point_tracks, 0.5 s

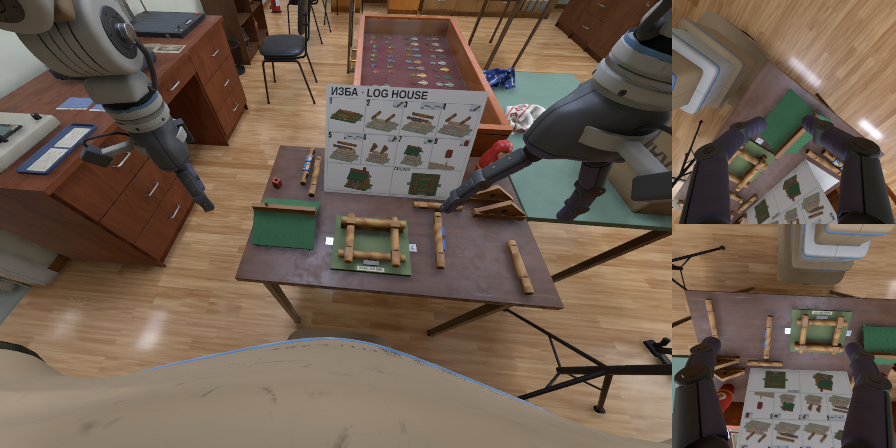R 221 -19 295, 0 54 84, -100 -8 5, 126, tips 0 -74 146, 0 74 147. L -242 -53 418, 0 54 84, -58 -68 45, 36, tips 0 26 146, 0 -26 146. Base. Head 5 57. Camera 578, 0 -54 -84
0: (597.2, 122.7, 0.194)
1: (567.2, 211.9, 0.292)
2: (449.5, 203.7, 0.299)
3: (0.000, -0.074, 0.146)
4: (0.000, 0.074, 0.147)
10: (159.6, 137.0, 0.318)
11: (197.2, 184.3, 0.431)
12: (207.0, 203.6, 0.406)
13: (0.000, 0.026, 0.146)
14: (0.000, -0.026, 0.146)
base: (0.000, 0.000, 0.000)
head: (0.088, 0.995)

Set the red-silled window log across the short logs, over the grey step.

0: (565.2, 137.6, 0.230)
1: (530.9, 201.5, 0.339)
2: (456.3, 217.6, 0.322)
3: (0.000, -0.059, 0.146)
4: (0.000, 0.057, 0.147)
10: (160.0, 136.9, 0.318)
11: (197.5, 184.3, 0.431)
12: (207.2, 203.4, 0.406)
